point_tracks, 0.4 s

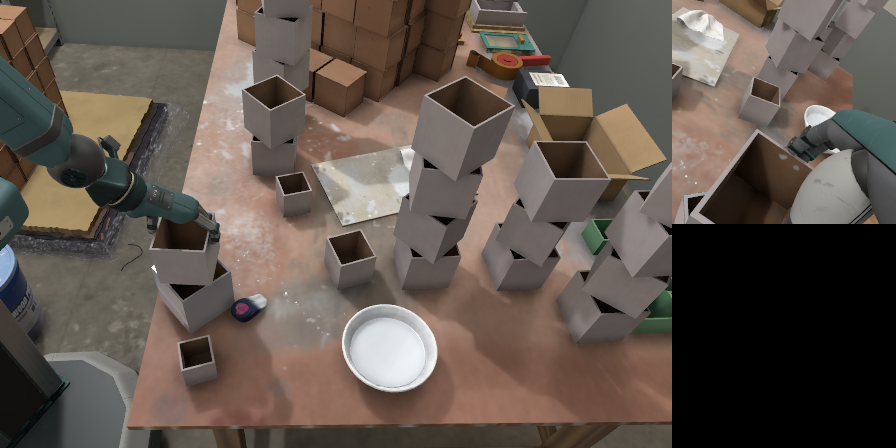R -275 13 899, -10 51 85, 99 8 7, 91, tips 15 -6 124, 21 100 125, 4 100 125. Base. Camera 1709, 8 -67 -74
0: (169.8, 192.4, 0.797)
1: (150.4, 227.6, 0.895)
2: (213.1, 232.4, 0.903)
3: (0.015, -0.006, 0.124)
4: (0.021, 0.100, 0.125)
5: (0.004, 0.100, 0.125)
base: (0.000, 0.000, 0.000)

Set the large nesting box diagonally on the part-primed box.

0: (170.9, 199.7, 0.808)
1: (155.9, 233.9, 0.908)
2: (209.4, 237.9, 0.914)
3: (0.017, 0.029, 0.125)
4: (0.021, 0.078, 0.128)
5: (0.004, 0.088, 0.126)
